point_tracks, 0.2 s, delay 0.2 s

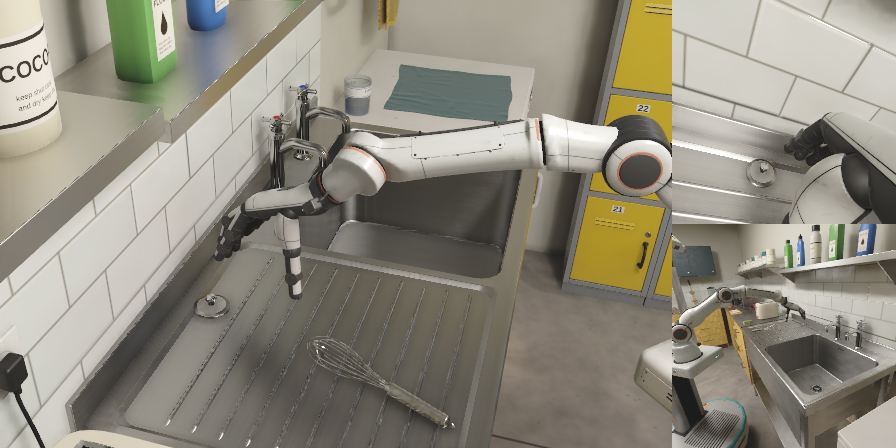R -138 82 1410, -24 88 40, -83 -40 39, 136, tips 21 -16 175, 30 148 177, 6 149 178, -18 150 173, -40 147 146. Camera 1831, 2 -84 -54
0: (271.5, 208.8, 1.362)
1: (293.0, 287.9, 1.380)
2: (223.4, 250.5, 1.440)
3: (0.021, -0.016, 0.175)
4: (0.030, 0.148, 0.177)
5: (0.006, 0.149, 0.178)
6: (-0.018, 0.150, 0.173)
7: (-0.040, 0.147, 0.146)

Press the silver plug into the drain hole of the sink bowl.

0: (249.8, 230.1, 1.380)
1: (269.5, 308.2, 1.399)
2: (200.2, 269.7, 1.453)
3: (0.021, -0.015, 0.175)
